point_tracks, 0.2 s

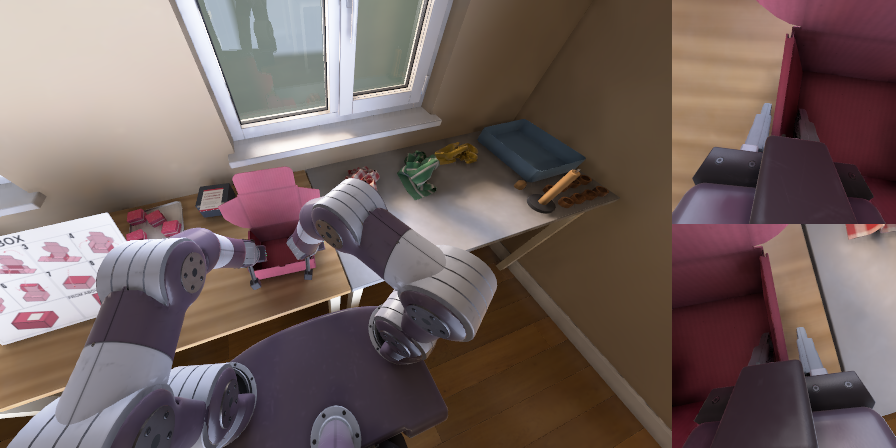R -85 79 799, 0 12 99, 97 -23 2, 36. L -283 111 775, -20 17 96, 97 -10 22, 36. Base. Camera 1511, 0 -59 -81
0: (306.9, 244.2, 0.680)
1: (303.6, 246.9, 0.799)
2: (318.9, 243.2, 0.800)
10: (247.3, 254.1, 0.659)
11: (261.7, 254.1, 0.781)
12: (244.8, 256.2, 0.769)
base: (0.000, 0.000, 0.000)

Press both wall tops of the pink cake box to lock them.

0: (307.1, 244.0, 0.681)
1: (303.8, 246.7, 0.799)
2: (319.0, 243.0, 0.800)
10: (247.0, 254.3, 0.660)
11: (261.4, 254.3, 0.782)
12: (244.5, 256.4, 0.769)
